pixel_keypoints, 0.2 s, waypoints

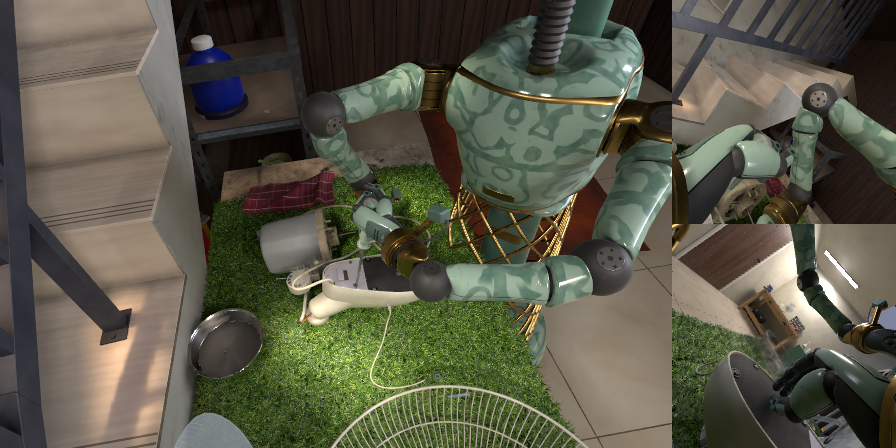R 127 86 805, 15 96 25, 36 18 -92, 5, tips 13 32 103, 18 50 105, 4 50 105. L 70 -55 684, 21 -63 75, 98 12 -17, 0, tips 30 -57 88, 16 -32 54, 5 -32 51. Camera 740, -10 -70 -71

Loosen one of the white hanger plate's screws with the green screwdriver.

R554479505555560519567570493t498476503i500499500m500500500 L522518501551454494540451498t498495497i501497495m500498496
